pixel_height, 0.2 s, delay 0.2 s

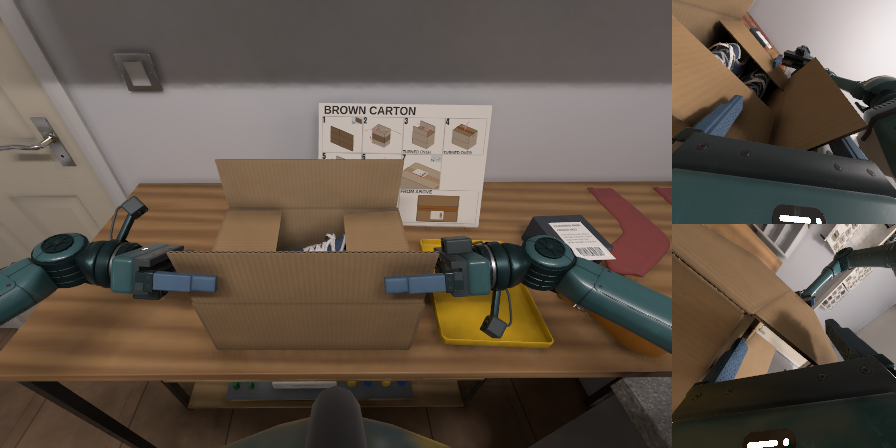R 81 357 289, -99 15 3, -11 -59 -80, 109. L -172 356 291, 99 14 2, 10 -59 -80, 109. Base. Head 0 42. Camera 547, 0 67 74, 100 0 0

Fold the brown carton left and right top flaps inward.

R388272184491499501489 L222271187491500499489 B500500500
